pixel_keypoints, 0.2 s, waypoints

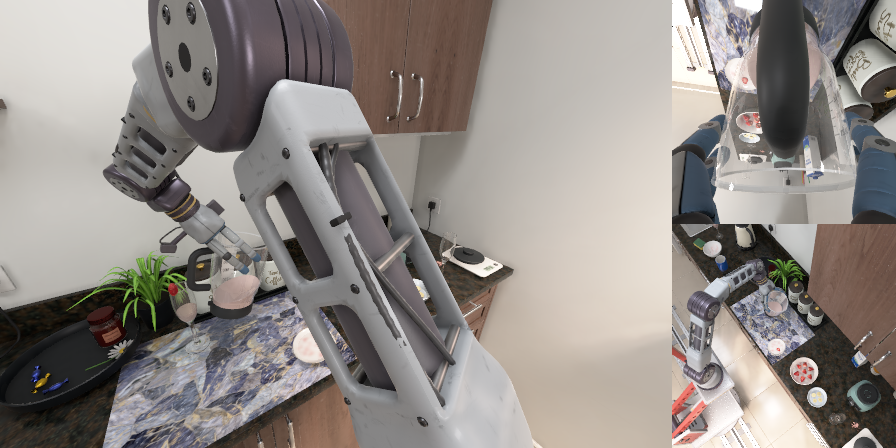R -244 70 585, 39 63 67, -69 -28 67, 115, tips 19 -64 149, 18 67 148, -18 71 145, -18 -68 146. Base. Camera 611, 0 -92 -40

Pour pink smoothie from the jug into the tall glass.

R338492414390561427371533418t500543499i500432494m500454504r500550502 B500500500
